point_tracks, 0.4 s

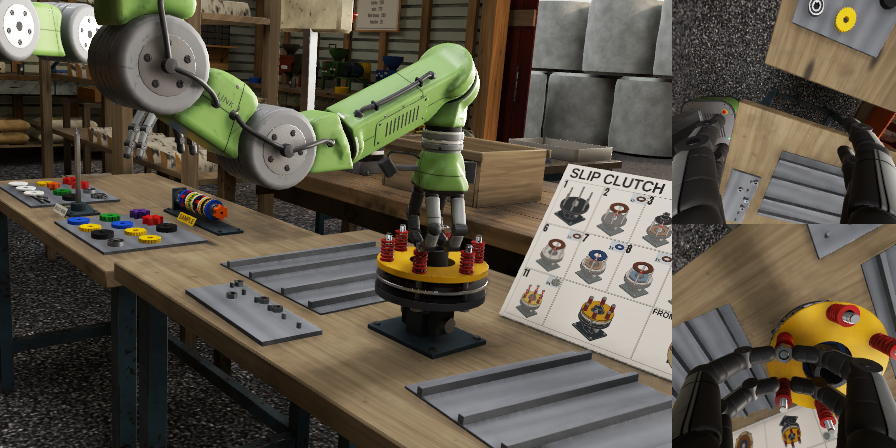R 143 40 1097, -6 98 21, -18 -22 96, 14, tips 18 -15 131, 18 15 131, -18 13 129, -18 -13 130. L -369 -155 1572, -6 97 22, 56 -15 81, 126, tips 19 74 147, 18 -74 147, -18 -74 146, -18 74 147. Base. Camera 1250, 6 -97 -22
0: (438.8, 169.4, 1.071)
1: (435.1, 252.9, 1.081)
2: (428.1, 247.0, 1.113)
3: (0.018, -0.015, 0.131)
4: (0.018, 0.015, 0.131)
5: (-0.018, 0.013, 0.129)
6: (-0.018, -0.013, 0.130)
10: (160.9, 92.3, 1.546)
11: (185.7, 147.4, 1.632)
12: (133.6, 152.2, 1.513)
13: (0.019, 0.074, 0.147)
14: (0.018, -0.074, 0.147)
15: (-0.018, -0.074, 0.146)
16: (-0.018, 0.074, 0.147)
base: (0.000, 0.000, 0.000)

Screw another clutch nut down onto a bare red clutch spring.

0: (436.5, 171.2, 1.056)
1: (425.5, 253.8, 1.075)
2: (433.6, 251.7, 1.089)
3: (0.018, -0.012, 0.130)
4: (0.018, 0.011, 0.129)
5: (-0.018, 0.011, 0.128)
6: (-0.018, -0.011, 0.129)
13: (0.018, 0.073, 0.148)
14: (0.018, -0.073, 0.147)
15: (-0.018, -0.075, 0.146)
16: (-0.018, 0.075, 0.146)
